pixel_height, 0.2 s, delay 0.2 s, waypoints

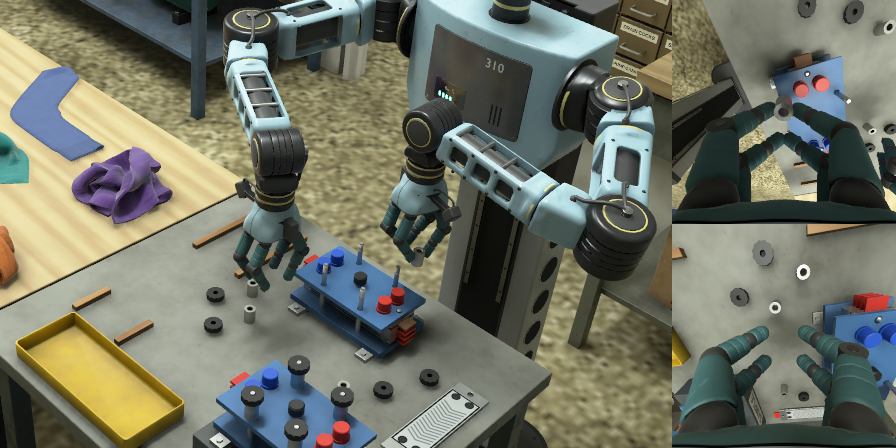R -14 1013 1276, 0 100 -1, 77 1 64, 29, tips 19 -23 131, 19 22 131, -19 23 131, -19 -23 131. L 207 967 1310, 0 100 0, -87 0 -50, 13, tips 18 14 130, 19 -15 130, -19 -6 127, -19 6 127. Base. Camera 1125, 5 58 81, 100 -9 0

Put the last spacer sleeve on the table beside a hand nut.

R334253142501451500501t500500500i500500500m500499500r500500500 L455296118500480500487t500491497i500515494m500506497r500494497 B500500500
